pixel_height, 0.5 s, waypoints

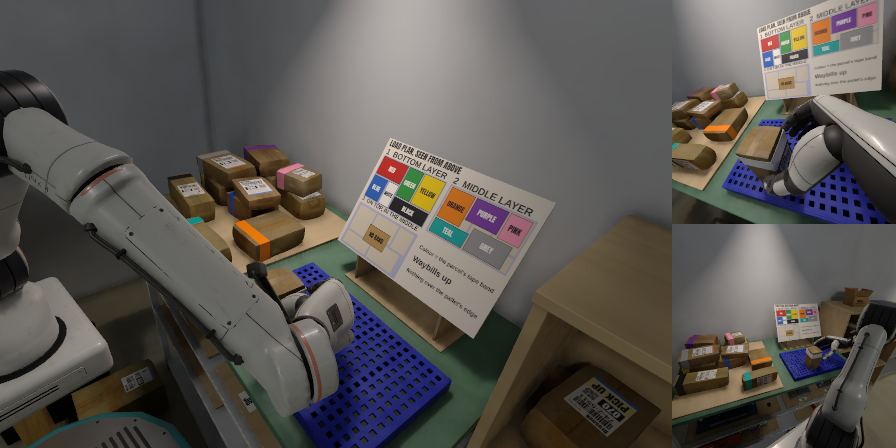R -47 491 519, -48 63 60, 78 0 63, 96, tips 21 8 177, 30 125 178, 5 125 178, -18 126 172, -39 128 155. Base. Camera 625, 4 51 86, 100 -8 0

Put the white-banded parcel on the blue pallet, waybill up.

R281305106500499500500t500499500m500501500r500499500l501499500 B501500499
